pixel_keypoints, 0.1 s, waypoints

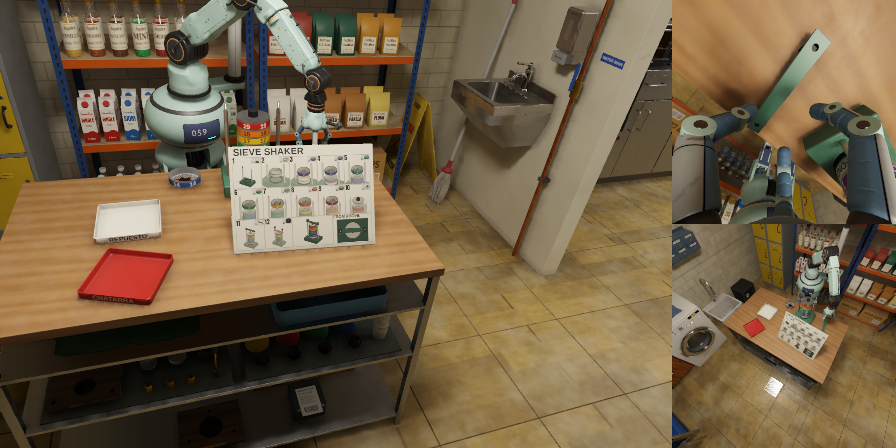R -83 -265 1713, -10 81 58, -80 28 -53, 66, tips 0 -41 146, 36 21 146, -35 20 146. Base. Camera 879, 8 -82 -57

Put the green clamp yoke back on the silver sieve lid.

R480353508490396507467402508t500500500i500500500m500500500 B499500500
